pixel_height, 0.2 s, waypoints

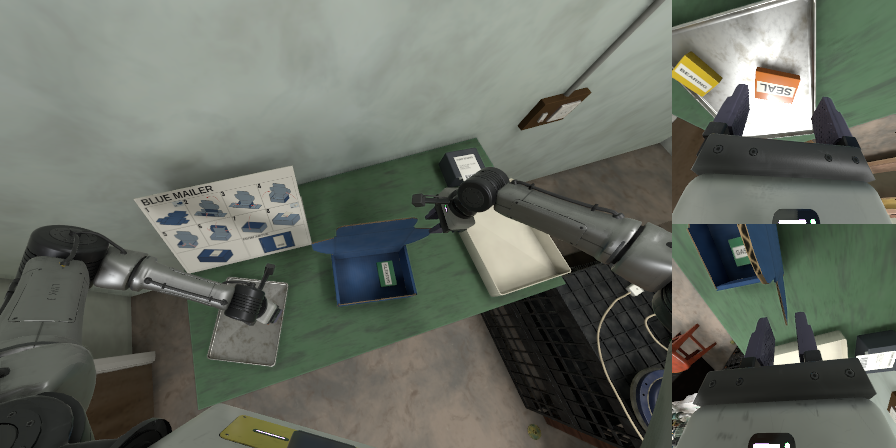R 260 643 253, -22 97 -4, -13 1 99, 28. L -209 806 51, 0 100 0, 88 0 -47, 78. Base. Head 13 69. Camera 882, 0 93 36, 100 0 0

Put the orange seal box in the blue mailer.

R435222239 L259310073500503500500 B500500500
